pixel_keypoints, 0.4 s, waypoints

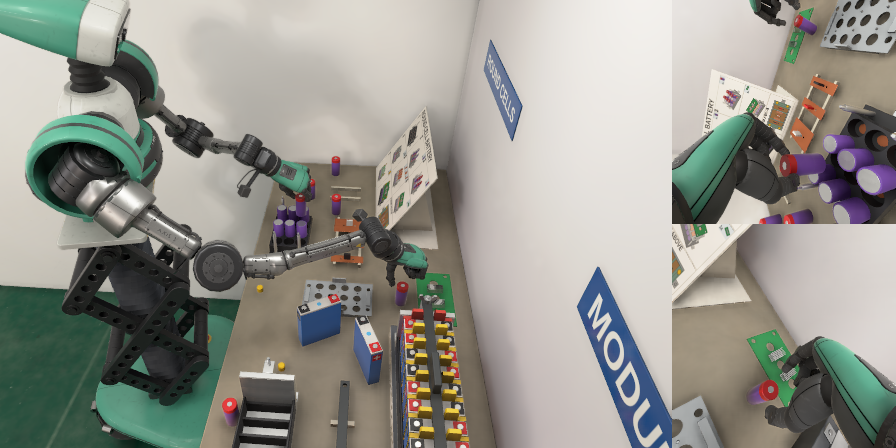R 169 133 1214, -1 76 65, 90 -28 34, 32, tips 15 14 125, 15 79 125, 6 44 74, -10 40 66, -22 39 59. L -99 -75 1378, 14 38 91, -95 -22 24, 15, tips 15 -25 124, 16 -63 126, 7 -45 63, -10 -43 56, -22 -42 51. Base. Camera 1785, 1 -76 -65

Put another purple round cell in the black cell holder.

R571525500559582501574574499t500500500i500500500m500500500r500500500l500500499 L457439511463467508469470511t501481495i503518494m500500500r500500500l501501501 B500500500
